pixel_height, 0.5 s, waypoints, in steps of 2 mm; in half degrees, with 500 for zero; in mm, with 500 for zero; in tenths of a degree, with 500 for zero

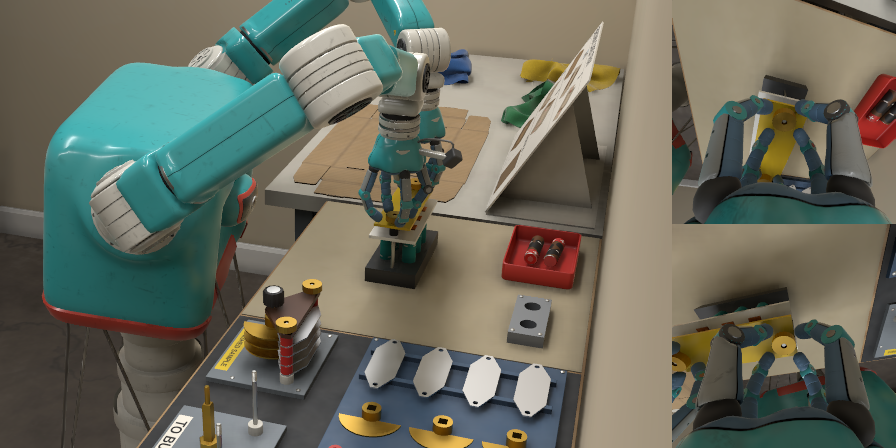R 97 618 1341, -1 100 0, -96 -1 -27, 37, tips 0 -25 123, 25 0 123, 0 25 123, -25 0 123. L 139 617 1470, -1 100 1, 74 0 67, 37, tips 0 25 123, 25 0 123, 0 -25 123, -25 0 123. Base. Camera 1536, 1 43 90, 100 -1 0

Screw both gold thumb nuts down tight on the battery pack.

R393213457501401499489t500507500i494500500m500494500r509500499 L415180458501401499487t500493500i492500500m500509500r507500500 B500500500
